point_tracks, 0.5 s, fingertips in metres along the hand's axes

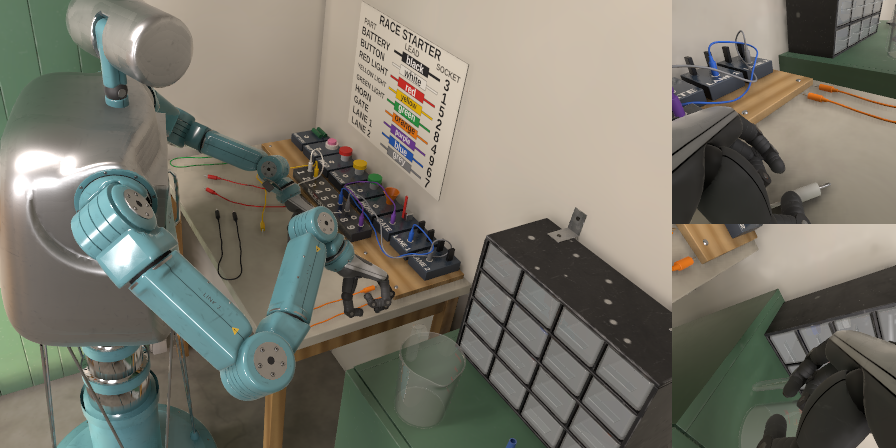R 65 179 1252, 8 97 21, 92 -15 36, 12, tips 18 28 107, 17 66 108, 6 44 75. L -72 66 1593, -10 99 -2, -99 -10 -1, 12, tips 17 -28 106, 17 -66 108, 6 -43 74. Base. Camera 994, 9 -81 -58
0: (364.1, 255.8, 1.227)
1: (361.0, 317.2, 1.246)
2: (375.7, 313.9, 1.257)
3 thumb: (0.018, 0.028, 0.107)
4 index: (0.017, 0.066, 0.108)
5 middle: (0.006, 0.044, 0.075)
10: (310.9, 201.3, 1.596)
11: (299.5, 249.0, 1.593)
12: (312.5, 250.3, 1.593)
13 thumb: (0.017, -0.028, 0.106)
14 index: (0.017, -0.066, 0.108)
15 middle: (0.006, -0.043, 0.074)
base: (0.000, 0.000, 0.000)

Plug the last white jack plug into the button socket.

0: (364.1, 255.8, 1.227)
1: (360.9, 317.1, 1.246)
2: (375.7, 313.9, 1.257)
3 thumb: (0.017, 0.027, 0.106)
10: (309.6, 211.1, 1.597)
11: (298.1, 258.8, 1.594)
12: (311.1, 260.1, 1.595)
